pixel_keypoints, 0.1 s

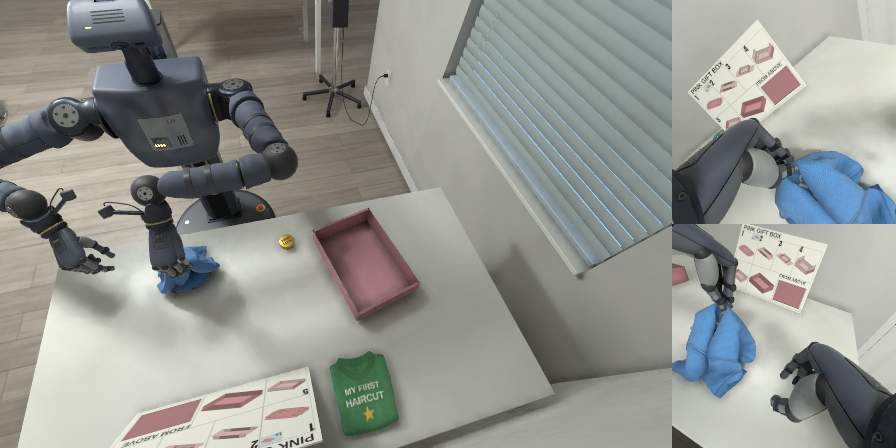R -632 104 853, 36 39 85, 35 79 -51, 15, tips 14 26 124, 15 68 125, 7 44 74, -10 40 66, -21 39 59. L -428 122 807, -4 58 82, -26 -79 55, 0, tips 15 -37 125, 21 -50 126, 3 -48 125, -12 -47 122, -28 -49 109. Base. Camera 1677, 5 -53 -85

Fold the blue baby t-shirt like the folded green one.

R227533499275546499274562499t500500500i500499500m500500500r500500500l500500500 L320549500340573504340584505t504469486i498518492m501507496r500500500l500500500 B500500500
